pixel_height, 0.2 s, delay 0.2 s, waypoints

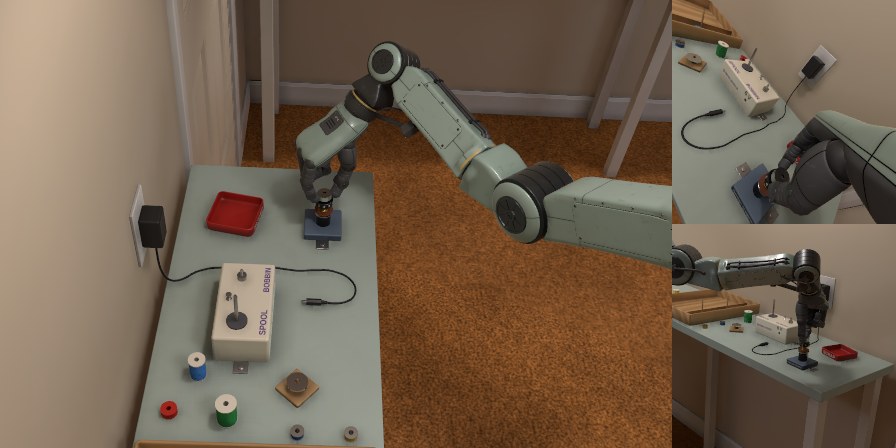R 29 957 1027, 0 100 0, -92 0 -39, 10, tips 21 36 149, 21 76 150, 8 54 76, -14 52 67. Camera 1051, 4 71 70, 100 -5 0

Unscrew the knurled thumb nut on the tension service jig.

R323191093499554500507t500495500i500505500m500500500r500499501
